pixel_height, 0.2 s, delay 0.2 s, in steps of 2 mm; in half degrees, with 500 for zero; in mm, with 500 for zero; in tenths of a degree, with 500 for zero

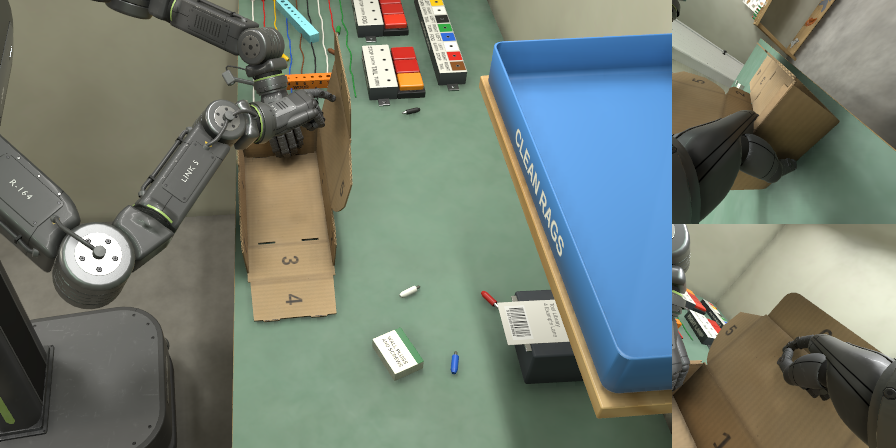R -37 809 1005, 49 81 33, 67 -59 46, 0, tips 28 66 79, 24 91 102, 5 34 54, -8 31 50, -18 32 46. L -108 960 1115, 17 98 2, -16 0 99, 4, tips 12 -30 104, 17 -47 103, 4 -48 104, -10 -48 102, -23 -49 92. Base. Camera 1835, 0 72 69, 100 0 0

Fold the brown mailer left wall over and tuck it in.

R344129505494500509500t500500500i500502499m500500501r500500500l500499500 L281152432500500500496t504478490i500506498m500503499r501503499l500502499 B500500500
